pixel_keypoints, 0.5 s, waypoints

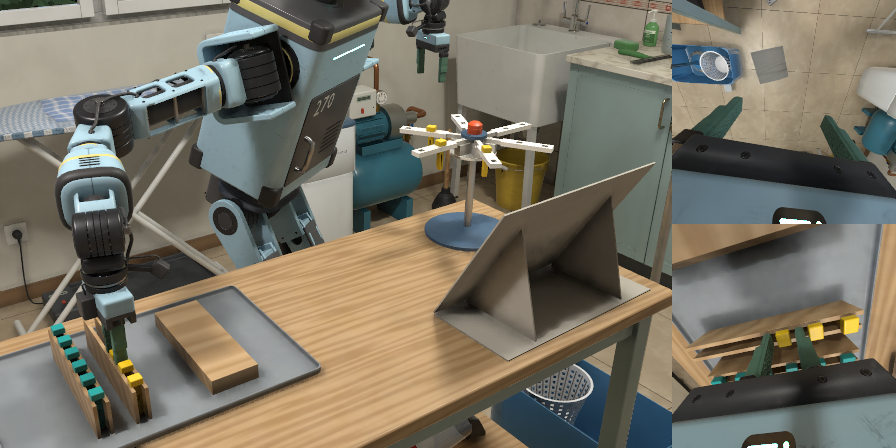R -354 203 1206, 0 91 42, 55 35 -76, 31. L 279 -442 2202, 1 91 42, -41 -38 83, 110. Base. Camera 770, 0 -91 -42

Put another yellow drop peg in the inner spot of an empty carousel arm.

R271584498278675491283687505 B500500500
